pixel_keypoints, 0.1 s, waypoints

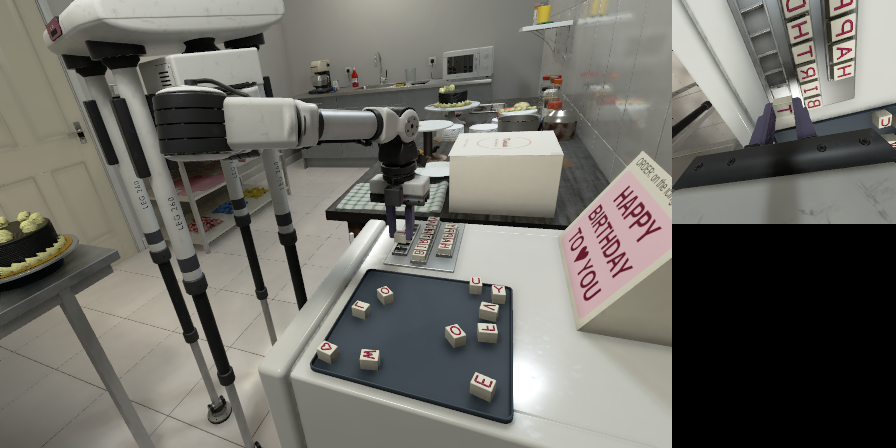R 138 17 752, 11 90 42, 88 10 -46, 25. Base. Camera 409, -12 -90 -42

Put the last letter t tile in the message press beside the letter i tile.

R561433508555512504572514511 B500500500
